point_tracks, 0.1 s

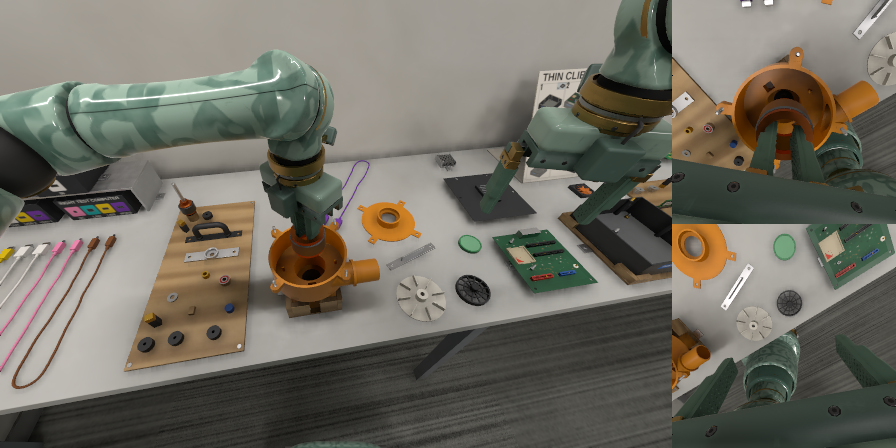R 267 -22 334, 0 67 74, 99 13 -12, 110. L -48 14 414, 0 68 74, 79 46 -42, 16. Base. Head 0 48. Camera 1291, 0 -67 -74
0: (607.3, 118.5, 0.245)
1: (483.7, 201.2, 0.342)
2: (589.1, 212.7, 0.326)
10: (298.0, 171.4, 0.326)
11: (314.1, 236.9, 0.406)
12: (297.8, 226.5, 0.422)
base: (0.000, 0.000, 0.000)
head: (-0.001, 0.836)

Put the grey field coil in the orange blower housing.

0: (608.0, 118.3, 0.245)
1: (484.0, 201.2, 0.341)
2: (589.6, 212.7, 0.326)
10: (300.0, 188.1, 0.344)
11: (317.2, 249.0, 0.422)
12: (297.7, 236.2, 0.441)
